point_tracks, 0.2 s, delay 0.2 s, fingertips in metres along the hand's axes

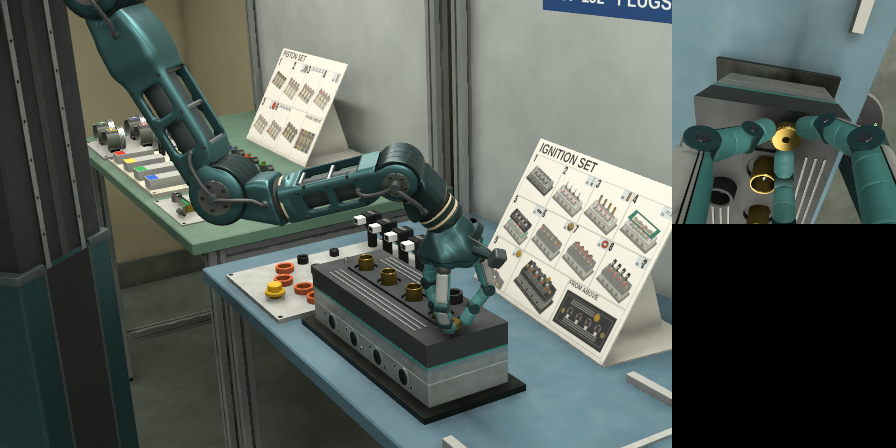R 173 139 1383, 6 94 33, -99 10 -9, 22, tips 0 -17 151, 18 10 151, -18 11 152. Base. Camera 715, -6 -94 -33
0: (450.6, 241.1, 1.344)
1: (466.8, 315.9, 1.385)
2: (438.5, 319.0, 1.381)
3 thumb: (0.000, -0.017, 0.151)
4 index: (0.018, 0.010, 0.151)
5 middle: (-0.018, 0.011, 0.152)
base: (0.000, 0.000, 0.000)

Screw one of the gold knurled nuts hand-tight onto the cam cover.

0: (449.4, 241.4, 1.345)
1: (460.4, 315.6, 1.389)
2: (442.2, 320.2, 1.378)
3 thumb: (0.000, -0.011, 0.148)
4 index: (0.008, 0.004, 0.147)
5 middle: (-0.007, 0.005, 0.146)
